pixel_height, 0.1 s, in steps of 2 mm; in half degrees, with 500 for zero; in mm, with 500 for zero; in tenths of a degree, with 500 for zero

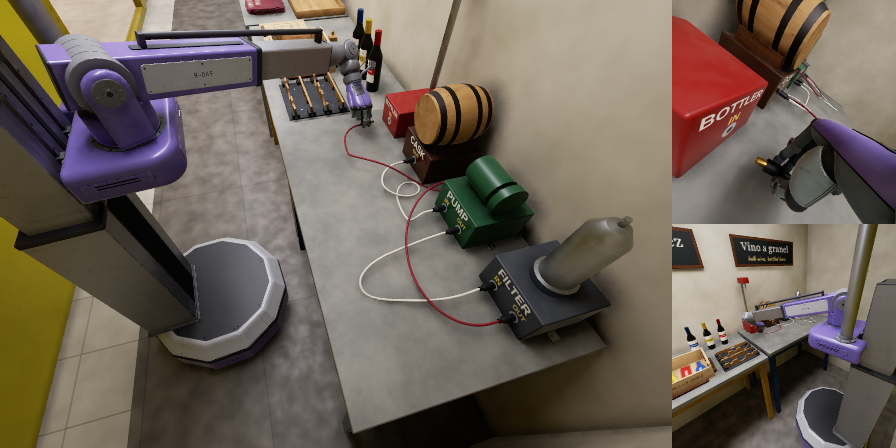R 113 659 948, 12 99 -6, 31 -9 -94, 11, tips 14 33 121, 24 60 122, 6 58 123, -8 28 64, -17 31 57. Base. Camera 1522, 1 80 59, 100 -1 0

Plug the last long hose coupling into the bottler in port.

R365121432499511500489t503516495i499493499m500492497r500500498l500500501 B500500500
